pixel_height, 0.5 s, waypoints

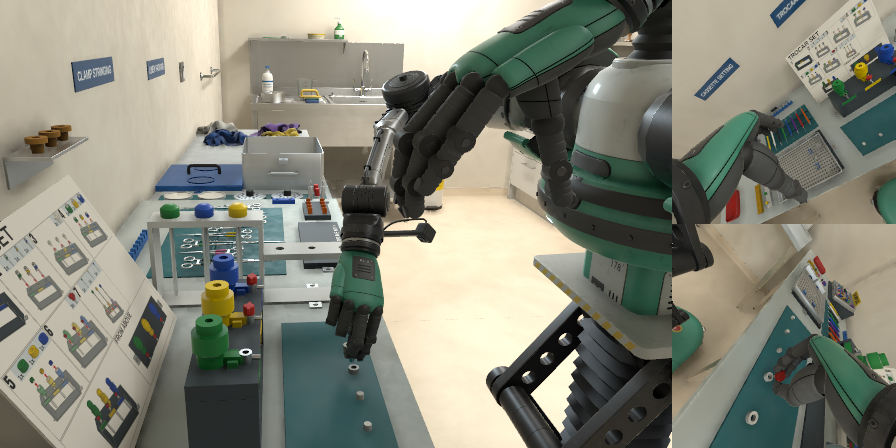R 36 435 724, -21 98 -3, 10 0 -100, 11, tips 15 32 125, 25 57 126, 6 58 125, -10 40 61, -21 40 55. L 111 106 391, 0 100 0, 99 0 11, 96, tips 15 12 123, 21 -106 124, 4 -106 125, -13 -107 122, -28 -104 102. Base. Camera 483, 1 32 95, 100 -2 0

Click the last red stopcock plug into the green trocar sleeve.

R306327120500500496489t501508498i498494498m500497499r500500497l500501497 L485192377 B500500500
